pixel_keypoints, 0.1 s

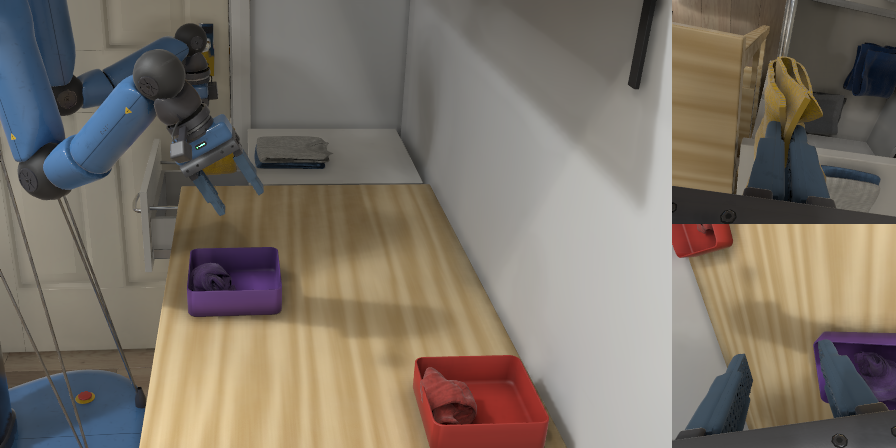R -155 -45 1326, 47 77 43, -88 47 12, 59. L -325 -232 2060, 6 88 47, -10 -46 88, 8. Base. Camera 1590, 3 -90 -43

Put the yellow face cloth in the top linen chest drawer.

R361363500 L360290513365358511364362514 B500500500
